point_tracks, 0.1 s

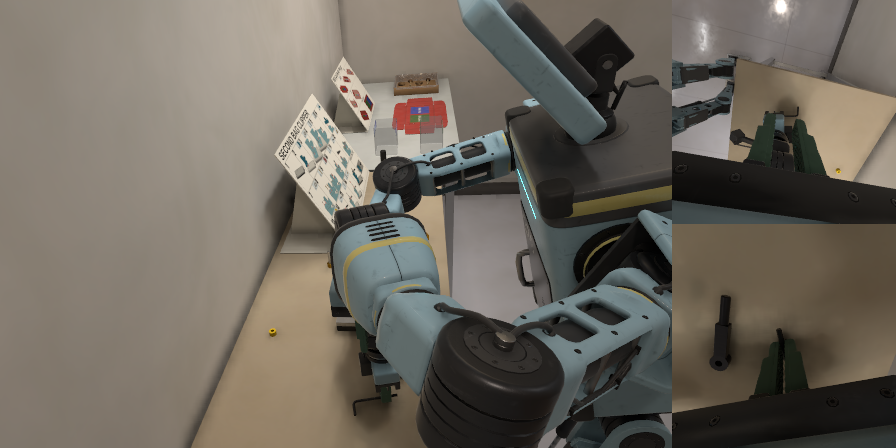R 102 348 1005, 11 85 51, 9 51 -86, 5. L 60 186 767, 11 85 52, -98 2 18, 21. Base. Camera 851, -11 -85 -52
0: (380.8, 350.9, 0.943)
1: (383.4, 388.0, 1.016)
2: (385.6, 397.6, 0.994)
10: (367.7, 281.7, 0.705)
11: (360.5, 341.7, 0.770)
12: (386.3, 342.3, 0.763)
base: (0.000, 0.000, 0.000)

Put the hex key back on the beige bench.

0: (381.2, 355.3, 0.949)
1: (384.2, 393.0, 1.019)
2: (386.0, 400.9, 1.002)
10: (367.6, 281.6, 0.705)
11: (360.4, 341.6, 0.771)
12: (386.3, 342.3, 0.764)
